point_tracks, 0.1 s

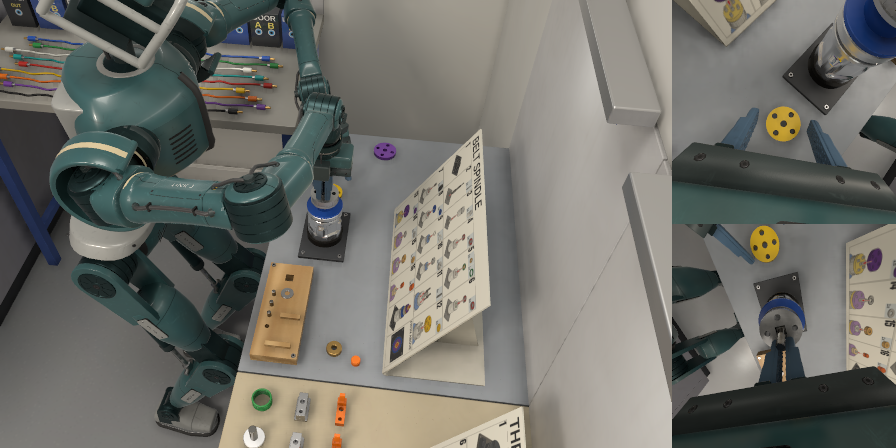R -25 -63 1303, -2 66 75, 99 10 -7, 6. L -10 -103 1483, 19 92 36, -92 29 -26, 68. Base. Camera 1103, 1 -65 -76
0: (322.7, 147.5, 1.212)
1: (316.1, 191.1, 1.303)
2: (329.0, 192.4, 1.302)
10: (320.7, 128.3, 1.440)
11: (313.0, 183.8, 1.472)
12: (348.3, 173.4, 1.495)
base: (0.000, 0.000, 0.000)

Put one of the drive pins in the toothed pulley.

0: (322.7, 148.4, 1.214)
1: (317.7, 192.0, 1.305)
2: (327.5, 193.0, 1.304)
